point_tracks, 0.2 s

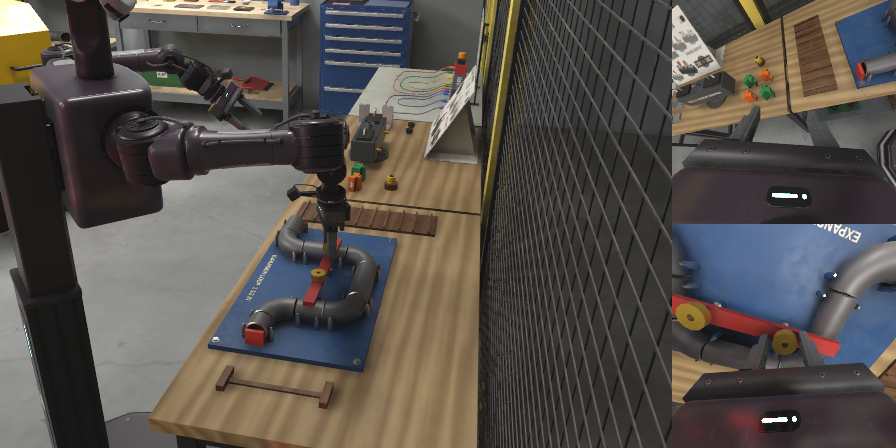R -15 58 1521, -2 89 45, -18 -45 88, 42. L -246 -300 1863, 75 57 34, -31 76 -58, 67. Base. Camera 818, 2 -89 -45
0: (329.6, 201.6, 1.467)
1: (330.9, 253.4, 1.493)
2: (326.3, 240.9, 1.548)
10: (218.2, 94.8, 1.823)
11: (245.5, 130.7, 1.838)
12: (257.0, 111.1, 1.888)
base: (0.000, 0.000, 0.000)

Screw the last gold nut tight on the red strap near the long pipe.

0: (329.6, 201.7, 1.467)
1: (330.6, 254.0, 1.492)
2: (326.6, 240.5, 1.551)
10: (218.2, 94.9, 1.823)
11: (245.5, 130.8, 1.838)
12: (257.0, 111.2, 1.889)
